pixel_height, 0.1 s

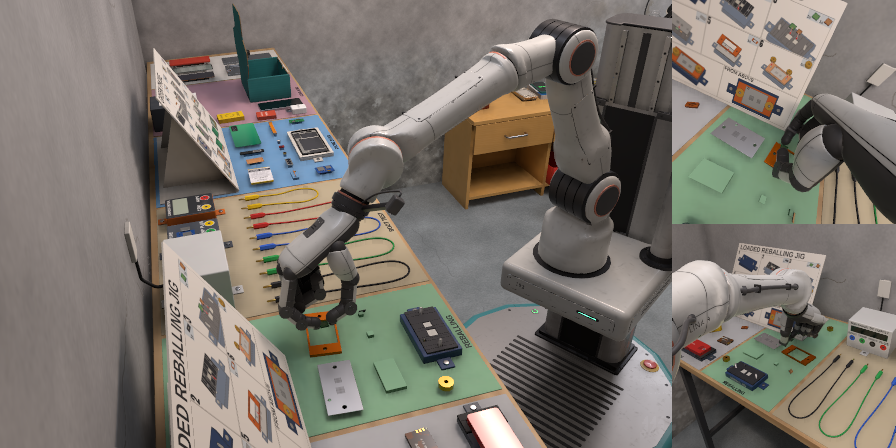R -48 675 768, 11 96 -28, -95 2 -30, 1, tips 24 50 155, 26 81 157, 9 64 89, -14 61 79, -31 59 72. Base. Camera 721, -2 53 85, 100 4 0

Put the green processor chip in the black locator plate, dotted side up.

R351325046501503498499t501504498i501495498m500500500r500500500l501500500 B500500500
